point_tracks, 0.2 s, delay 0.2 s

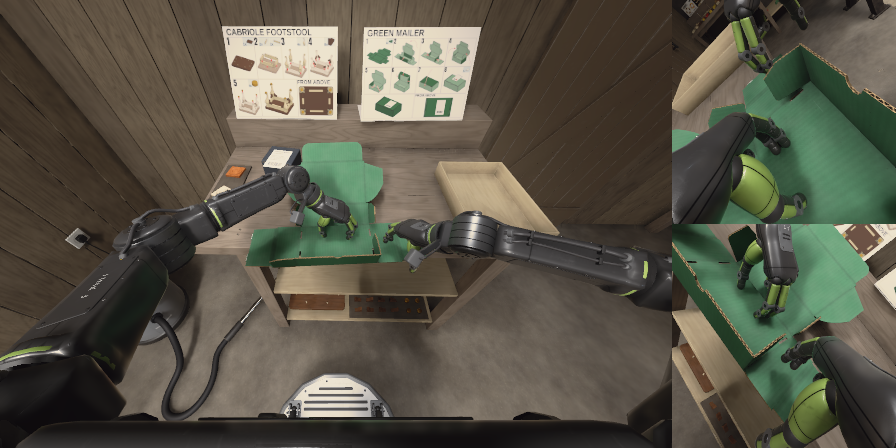R 169 76 589, -2 63 78, -45 -70 56, 88, tips 15 -4 124, 24 99 126, 6 98 125, -10 40 66, -22 39 59. L 1 31 679, 1 65 76, -100 0 1, 56, tips 16 -11 124, 24 -83 125, 6 -82 125, -10 -40 66, -22 -39 59. Base. Head 0 49. Camera 1408, 0 -66 -75
0: (412.3, 223.2, 0.496)
1: (412.3, 268.6, 0.559)
2: (387.3, 236.8, 0.619)
3: (0.015, -0.004, 0.124)
4: (0.024, 0.099, 0.126)
5: (0.006, 0.098, 0.125)
6: (-0.010, 0.040, 0.066)
7: (-0.022, 0.039, 0.059)
10: (335.2, 205.1, 0.588)
11: (322.8, 233.0, 0.680)
12: (348.0, 233.2, 0.679)
13: (0.016, -0.011, 0.124)
14: (0.024, -0.083, 0.125)
15: (0.006, -0.082, 0.125)
16: (-0.010, -0.040, 0.066)
17: (-0.022, -0.039, 0.059)
base: (0.000, 0.000, 0.000)
head: (-0.002, 0.851)

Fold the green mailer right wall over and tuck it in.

0: (447.9, 243.1, 0.476)
1: (433.3, 279.5, 0.563)
2: (411.2, 240.3, 0.603)
3: (0.015, -0.007, 0.124)
4: (0.024, 0.101, 0.125)
5: (0.006, 0.100, 0.125)
7: (-0.020, 0.038, 0.059)
10: (334.1, 208.5, 0.595)
11: (322.2, 235.7, 0.687)
12: (346.6, 235.9, 0.686)
13: (0.015, -0.012, 0.125)
14: (0.024, -0.079, 0.125)
17: (-0.021, -0.039, 0.059)
head: (0.000, 0.848)
